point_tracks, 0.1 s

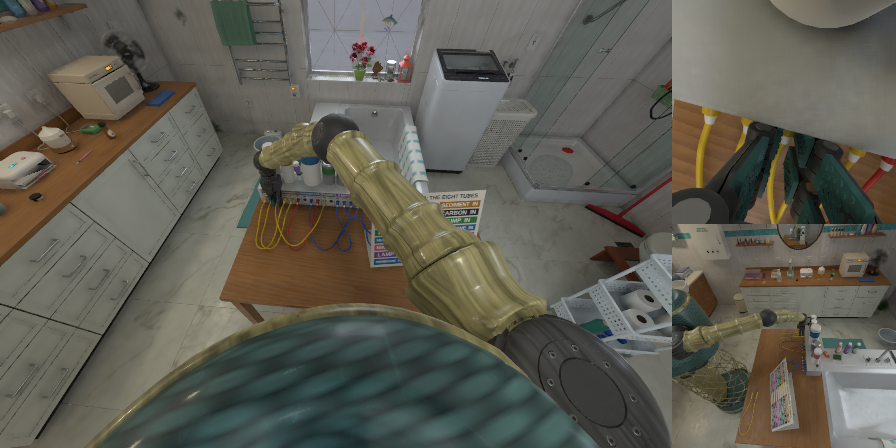R -281 -108 1112, 1 62 79, 100 6 -6, 12. Base. Head -18 52. Camera 1661, 0 -62 -79
0: (270.1, 181.2, 1.018)
1: (272.6, 200.2, 1.113)
2: (279.3, 200.5, 1.111)
base: (0.000, 0.000, 0.000)
head: (-0.312, 0.908)

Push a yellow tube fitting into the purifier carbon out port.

0: (270.6, 180.4, 1.022)
1: (274.3, 199.2, 1.118)
2: (278.4, 199.4, 1.116)
base: (0.000, 0.000, -0.001)
